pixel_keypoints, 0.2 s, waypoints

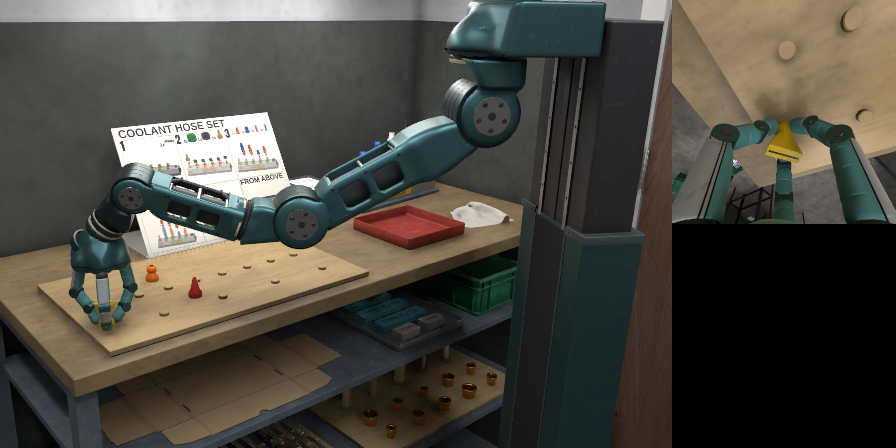R -389 158 1179, -2 95 30, 98 8 -20, 20, tips 0 -17 151, 15 9 152, -17 10 151. Base. Camera 548, 2 -95 -31

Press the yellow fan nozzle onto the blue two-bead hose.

R265538500265636499278638501t500525485i468482475m532482476 B500500500
